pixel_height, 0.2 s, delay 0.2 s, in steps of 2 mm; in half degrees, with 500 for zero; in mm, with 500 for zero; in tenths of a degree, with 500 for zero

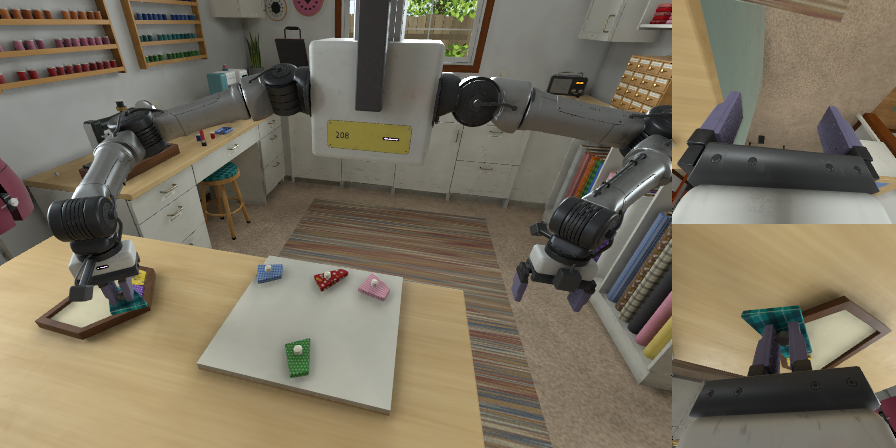R -424 460 463, 1 100 0, -91 1 -42, 15. L 424 460 463, 0 100 0, 97 0 -25, 94. Base. Camera 1398, 0 54 84, 100 -1 0

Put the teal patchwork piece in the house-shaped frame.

R076289467500440501495 L545295469 B500500500
